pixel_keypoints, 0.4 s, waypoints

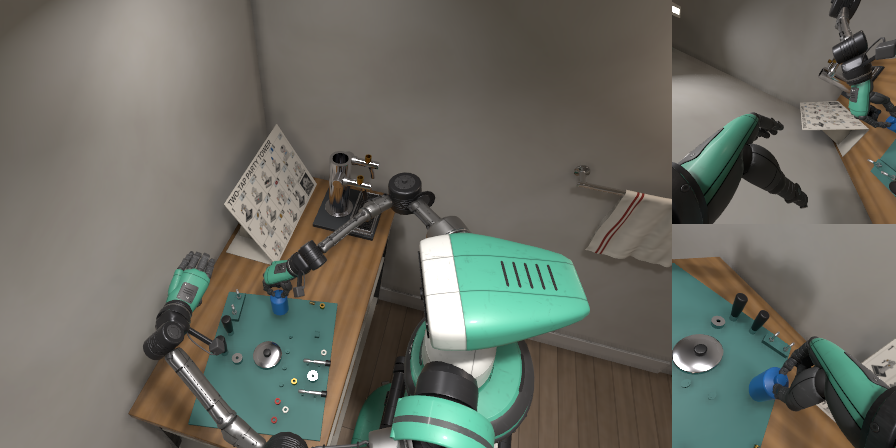R -172 207 1356, -2 64 76, -99 -12 7, 5, tips 15 32 124, 16 61 125, 7 44 64, -10 42 57, -22 41 51. L -326 141 1082, -26 3 97, -40 91 -13, 96, tips 15 12 123, 21 -106 124, 4 -106 125, -13 -107 122, -28 -104 102. Base. Camera 2084, 2 -65 -76

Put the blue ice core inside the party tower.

R450516512455553511450553511t501513496i502488496m499501499r499500499l500500500 L361595500352621500373553500 B500500500
